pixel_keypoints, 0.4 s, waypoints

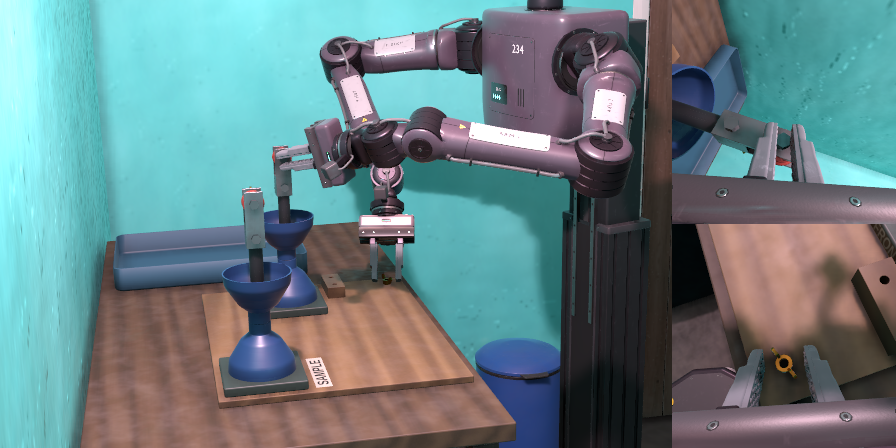R 101 102 2126, -2 94 -34, -100 1 10, 36. L -90 -114 1912, -83 10 55, -29 -91 -28, 12. Base. Camera 683, -3 -97 -26

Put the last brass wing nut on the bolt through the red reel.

R550490500556575501542575499 L505390500448396501451412499 B500500500
